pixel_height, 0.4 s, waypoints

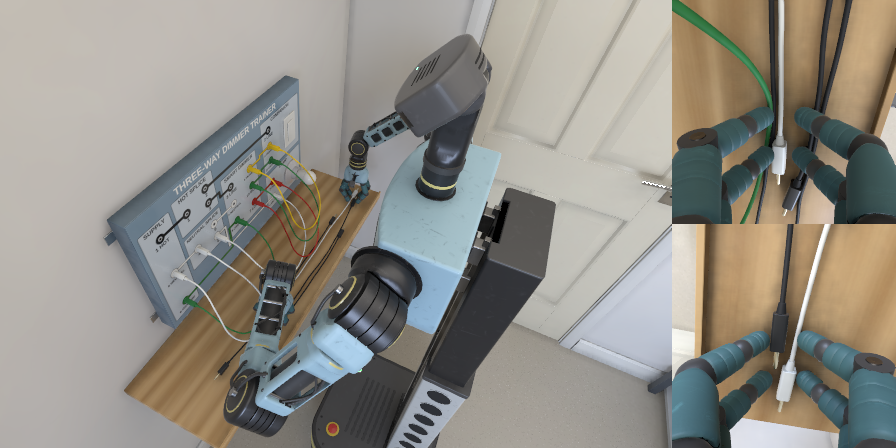R 112 1000 1059, -1 100 -7, -97 0 24, 20, tips 19 -18 131, 19 18 131, -19 18 131, -19 -18 131. L -126 997 571, -14 98 10, 91 17 -39, 15, tips 18 16 131, 19 -16 131, -19 -16 131, -19 15 131. Base. Camera 1016, 3 74 68, 100 -5 0

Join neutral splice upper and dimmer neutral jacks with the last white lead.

R353196015500500500501t500500500i500500500m500501501r500500500 L272314015496500480501t500500500i500500500m500500500r500501500 B500500500
